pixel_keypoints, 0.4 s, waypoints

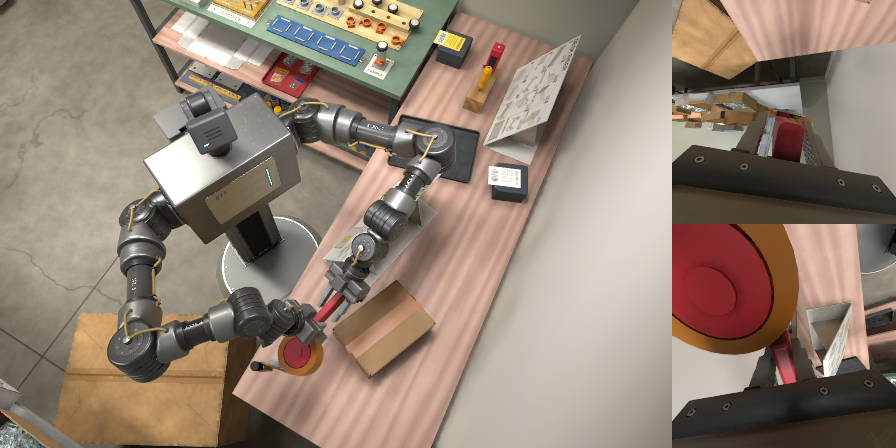R -48 256 1196, 44 20 88, -66 -59 46, 22. L -18 225 1198, -49 81 33, 66 59 -46, 47. Base. Camera 2342, -2 -38 -92

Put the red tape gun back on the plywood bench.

R457643501483649505478641497 L530537480517606480499581482 B500500500
